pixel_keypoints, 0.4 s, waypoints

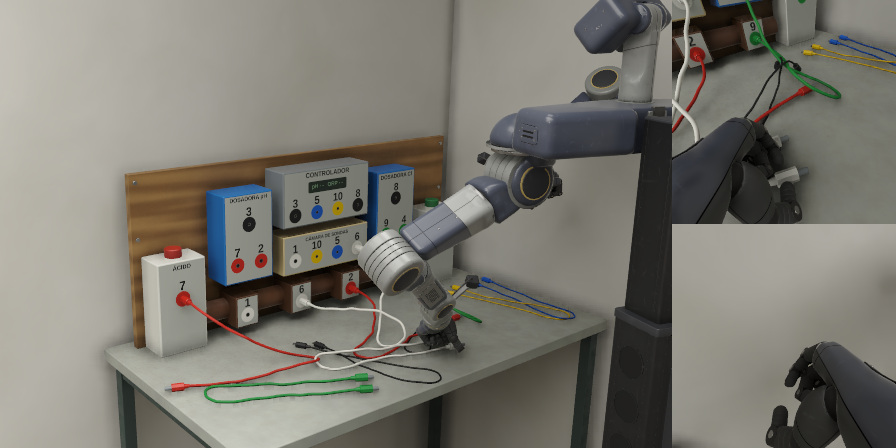R 524 -59 2059, 28 69 67, 75 -59 29, 13, tips 17 27 106, 17 67 107, 6 43 74, -10 40 66, -21 39 59. L 275 286 1893, 47 78 41, 37 24 -90, 12, tips 17 -28 107, 17 -66 108, 6 -44 74, -10 -41 66, -21 -39 60. Base. Camera 769, 1 -97 -26

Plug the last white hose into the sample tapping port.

R698412500698470499709457500t500500500i500500500m500500501r500500499l500500500 L594630500619689502613684498t500497499i501510500m500500500r500500500l501500499 B500500500
